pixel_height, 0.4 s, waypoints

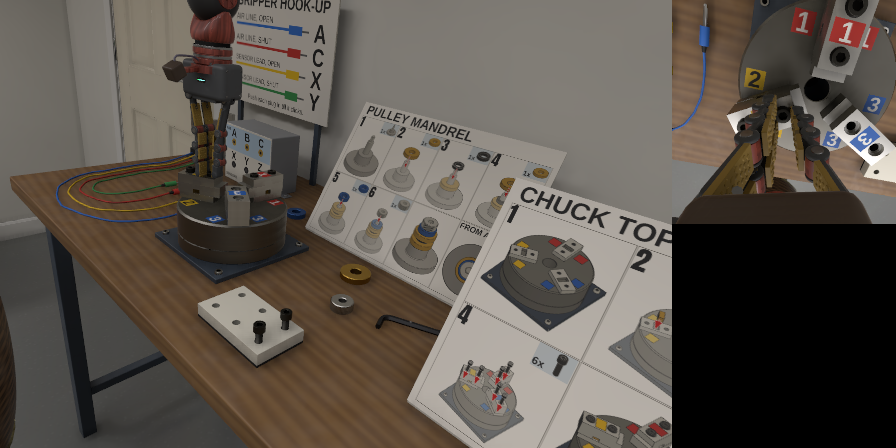R -198 257 782, -1 100 -1, 88 0 -48, 13. Camera 408, 5 41 91, 99 -11 0

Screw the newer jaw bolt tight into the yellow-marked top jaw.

R210164151500611499487
